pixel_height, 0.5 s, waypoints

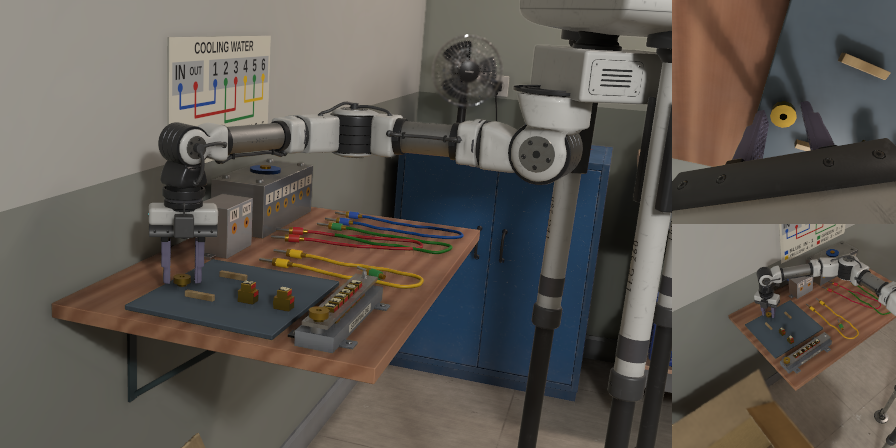R -236 443 1295, 0 100 -1, 98 1 21, 41. Base. Camera 470, 1 25 97, 100 -6 0

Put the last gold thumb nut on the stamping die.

R182267040500500500484 B500500500
